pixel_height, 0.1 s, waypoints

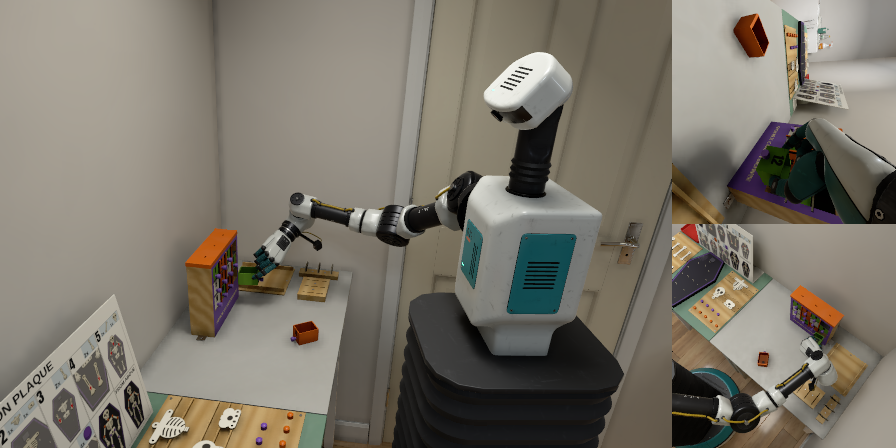R -201 717 1302, -72 70 -2, 2 0 -100, 24, tips 15 20 124, 15 73 125, 6 45 63, -10 42 56, -22 42 51. Base. Camera 831, 2 39 92, 100 -5 0

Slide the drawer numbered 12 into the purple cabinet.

R253270114501499500485t501516497i502485497m500500500r500500500l501500500 B500499500
